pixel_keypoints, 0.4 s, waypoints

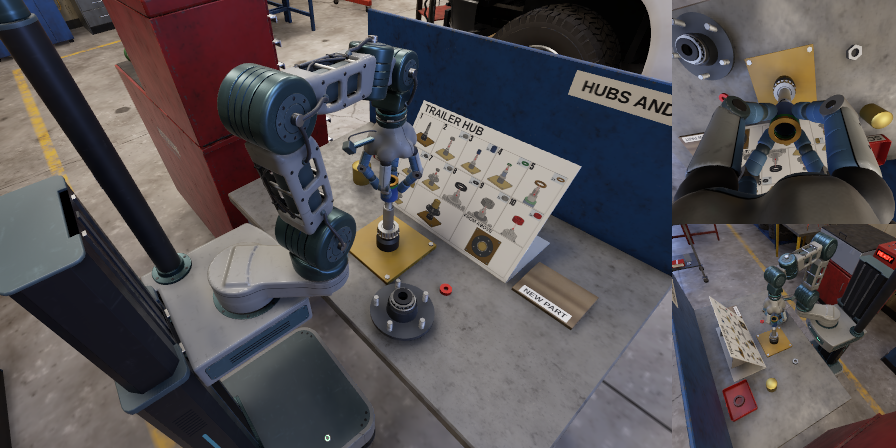R 121 -90 828, 8 71 70, 30 -69 66, 34, tips 0 -25 157, 27 0 157, 0 28 157, -26 0 157. Base. Camera 742, -8 -71 -70

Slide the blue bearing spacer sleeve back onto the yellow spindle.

R552401545550472547553456534t500515493i479500489m500477489r521500490 B500500500
